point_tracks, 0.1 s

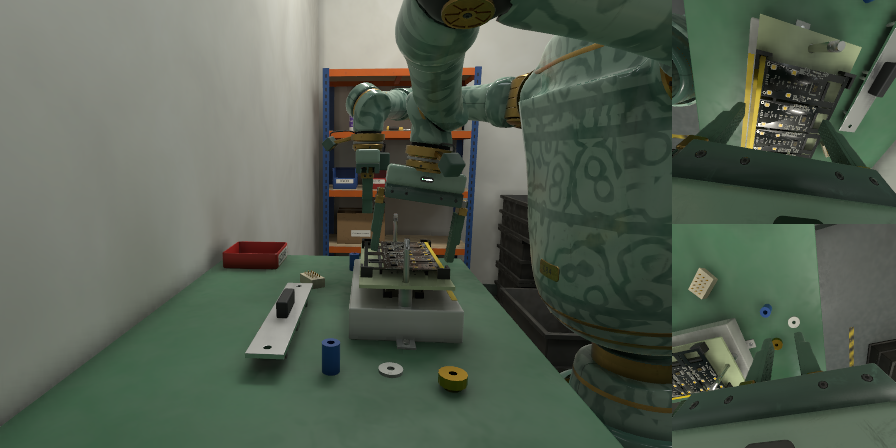R 67 -38 903, 0 98 17, 7 -17 98, 30. L 116 37 643, -14 97 18, -99 -15 5, 103. Base. Camera 249, 0 -99 -17
0: (366.9, 148.4, 0.882)
1: (366.3, 207.0, 0.878)
2: (366.3, 203.9, 0.927)
10: (425.5, 168.5, 0.622)
11: (371.3, 240.8, 0.646)
12: (451.7, 253.2, 0.640)
base: (0.000, 0.000, 0.000)

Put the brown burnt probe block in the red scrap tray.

0: (366.8, 148.4, 0.882)
1: (366.2, 207.0, 0.878)
2: (366.2, 203.9, 0.927)
10: (424.1, 178.3, 0.624)
11: (370.2, 249.9, 0.649)
12: (450.2, 262.5, 0.643)
